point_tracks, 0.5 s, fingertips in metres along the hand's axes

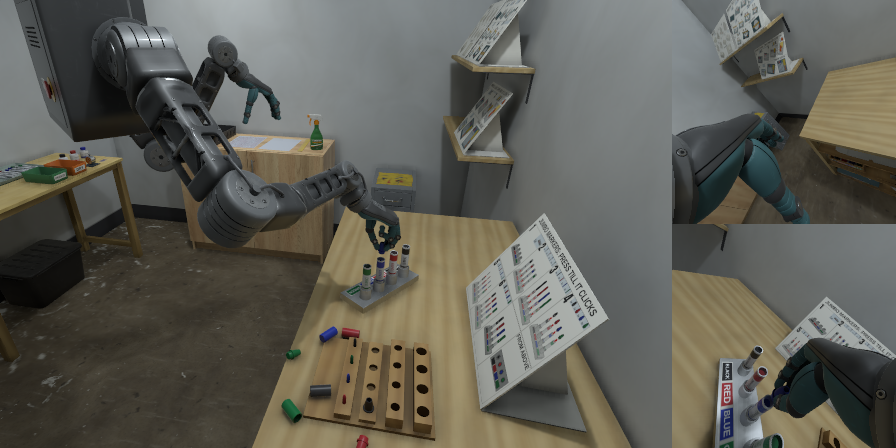R 122 55 1025, 4 90 44, 100 -7 5, 7, tips 15 34 124, 23 56 125, 5 56 125, -10 43 55. L -235 -337 1228, -2 90 45, -76 28 -59, 96, tips 15 12 123, 21 -106 124, 4 -106 125, -13 -107 122. Camera 669, 2 -90 -44
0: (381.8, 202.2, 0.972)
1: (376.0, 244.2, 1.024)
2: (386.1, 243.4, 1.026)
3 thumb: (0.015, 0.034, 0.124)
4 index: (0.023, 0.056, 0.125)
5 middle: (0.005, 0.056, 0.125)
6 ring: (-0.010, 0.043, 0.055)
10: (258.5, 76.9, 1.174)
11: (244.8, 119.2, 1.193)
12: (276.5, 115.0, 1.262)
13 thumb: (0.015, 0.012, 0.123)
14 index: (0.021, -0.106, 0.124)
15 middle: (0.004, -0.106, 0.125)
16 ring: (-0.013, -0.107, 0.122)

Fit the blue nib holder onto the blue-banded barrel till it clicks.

0: (381.7, 205.1, 0.975)
1: (377.3, 246.6, 1.027)
2: (384.7, 246.1, 1.029)
3 thumb: (0.014, 0.043, 0.121)
4 index: (0.022, 0.051, 0.123)
5 middle: (0.006, 0.051, 0.122)
